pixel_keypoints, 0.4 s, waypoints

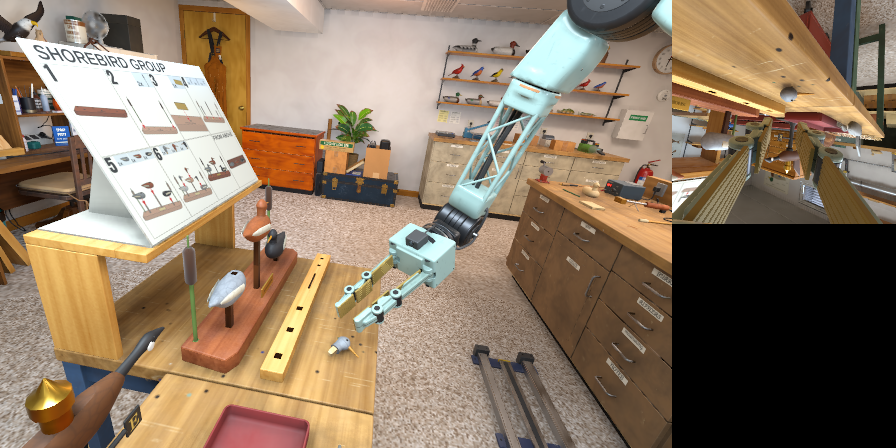R 37 163 621, -74 49 -47, 66 34 -68, 38. Camera 1254, 9 -92 -37

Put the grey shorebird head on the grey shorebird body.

R553602506500644508521670508
